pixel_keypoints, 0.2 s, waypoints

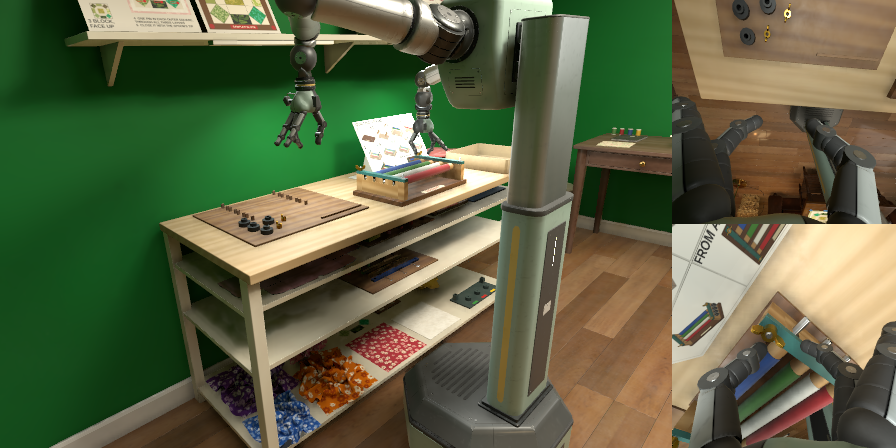R 394 -333 1976, 4 94 33, 100 -2 -5, 38, tips 0 -29 145, 23 103 129, 0 27 147, -23 103 129. L -81 -249 1299, 5 94 34, 74 -26 62, 50, tips 0 35 145, 23 -98 133, 0 -33 147, -23 -99 133. Base. Camera 503, -5 -94 -34

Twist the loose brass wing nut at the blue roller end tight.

R583350508577390507589389509t500499500i500500500m500500500r500500500 L469314500t500500500i500496497m500500500r500496497
